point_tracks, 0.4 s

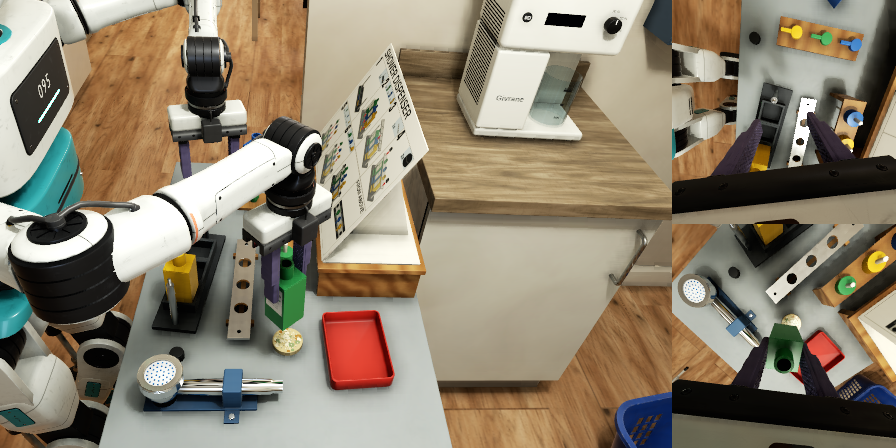R -80 96 853, -9 76 65, 70 -41 58, 46. L -240 -75 1039, -10 76 65, 93 -16 33, 72. Base. Camera 1638, 10 -75 -65
0: (287.1, 226.6, 0.775)
1: (268.4, 293.8, 0.834)
2: (299.7, 274.0, 0.872)
10: (207.4, 129.9, 0.961)
11: (234.4, 180.8, 1.054)
12: (186.2, 187.3, 1.023)
base: (0.000, 0.000, 0.000)

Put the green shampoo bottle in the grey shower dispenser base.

0: (242.4, 181.3, 0.834)
1: (227.1, 241.0, 0.903)
2: (259.9, 235.3, 0.921)
10: (223.5, 112.8, 1.022)
11: (243.5, 173.3, 1.085)
12: (207.7, 156.9, 1.115)
